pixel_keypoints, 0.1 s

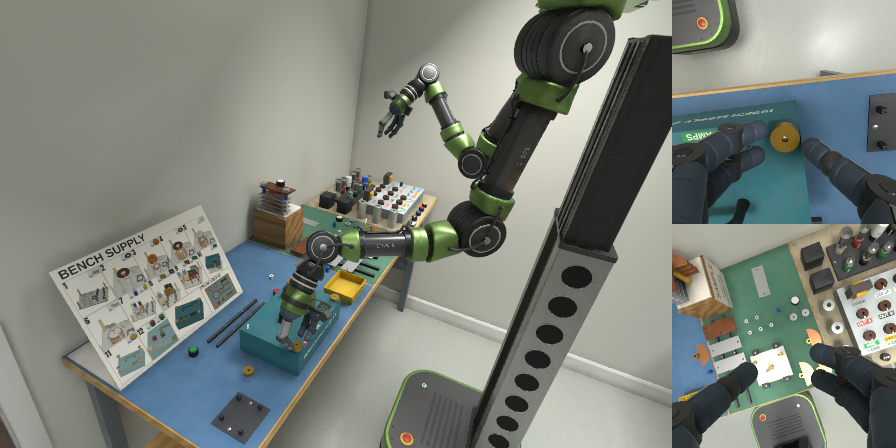R 182 -337 1367, -40 70 59, 65 -24 73, 42, tips 0 -30 145, 12 29 147, -12 29 146. L -90 269 866, -6 87 49, -63 34 -70, 28, tips 0 23 145, 12 -21 147, -12 -22 147. Base. Camera 1556, 9 -88 -46

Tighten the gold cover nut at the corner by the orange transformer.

R564320500544364503551362497t500500500i500500500m500500500 L463610498460683489462657506t500499500i500500500m500500500 B500500500
